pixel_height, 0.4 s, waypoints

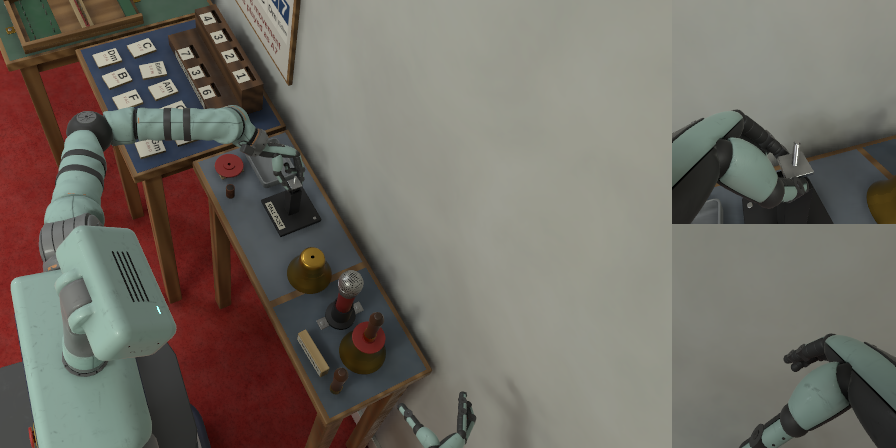R 283 1047 306, -15 31 94, 98 -6 17, 81, tips 13 -10 103, 18 89 104, 3 90 105. L 66 1303 876, 37 69 -62, -87 2 -49, 8, tips 13 -23 104, 14 -50 105, 5 -38 53. Base. Camera 1416, 11 85 51, 99 -12 0

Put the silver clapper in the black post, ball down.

R432403369 L294184108500500500492t501494499i501506498m500500500
